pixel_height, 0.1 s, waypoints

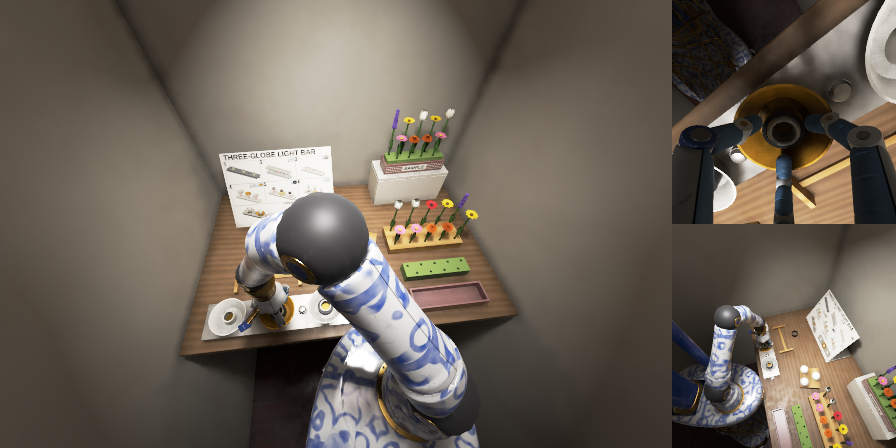R -182 715 225, 0 100 1, -50 -1 86, 51, tips 0 -34 147, 29 16 146, -29 16 146. Base. Camera 777, 0 79 61, 100 0 0

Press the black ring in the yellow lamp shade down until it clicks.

R275307071500499498490t500505500i497499500m504498500 B500500500
